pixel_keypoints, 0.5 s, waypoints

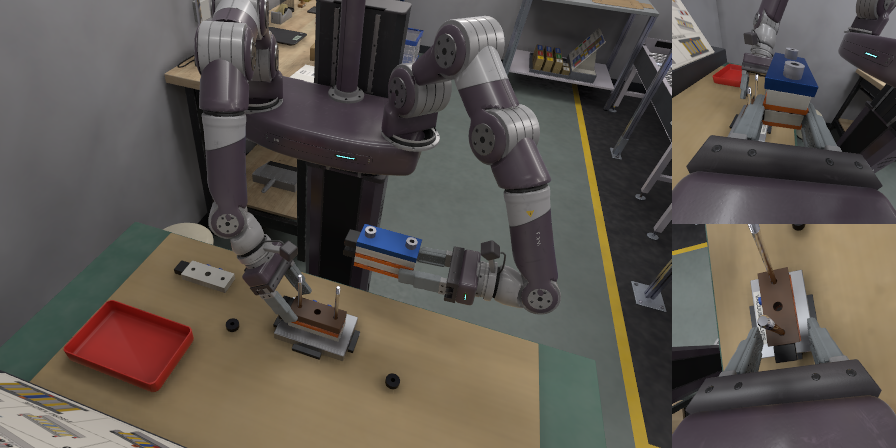R -79 156 862, 50 76 42, -33 61 -72, 63. L 135 75 803, -95 -18 27, 32 -61 72, 52. Base. Camera 784, 6 -74 -66

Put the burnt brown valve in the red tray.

R425550500463603484455627517 L637579500575542495568575504 B500500500
